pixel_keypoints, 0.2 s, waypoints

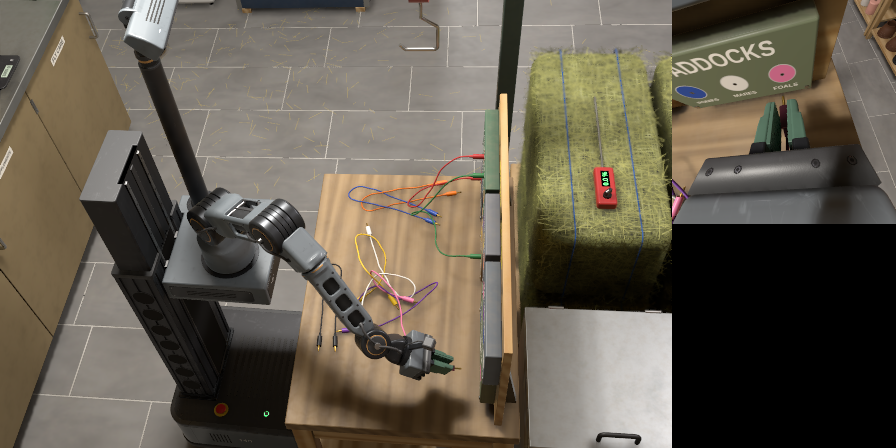R 254 328 1858, 91 33 25, -13 80 -58, 12. Base. Camera 1812, -10 -60 -79

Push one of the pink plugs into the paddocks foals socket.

R571690501616706501615720503 B500500500
